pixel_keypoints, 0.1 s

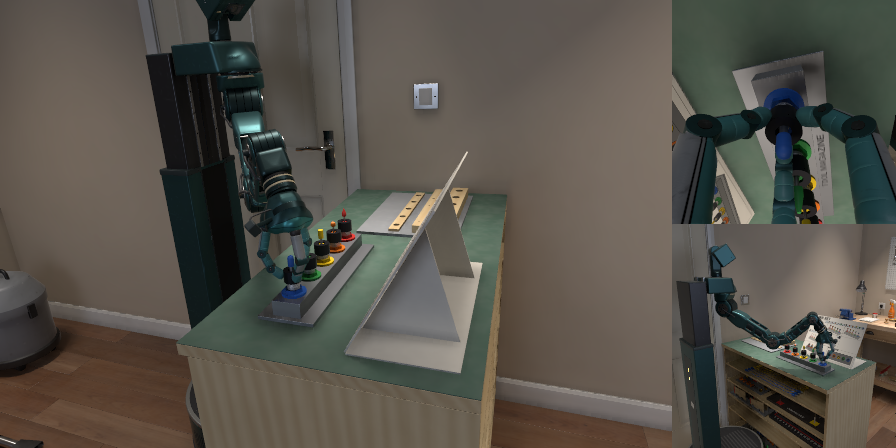R -86 92 908, 7 94 33, -46 -27 85, 28, tips 0 -22 151, 19 11 152, -20 11 152. Base. Camera 1332, -7 -94 -33

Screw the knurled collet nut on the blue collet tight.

R449481500459572507453564493t500508497i490494495m510494495 B500500500
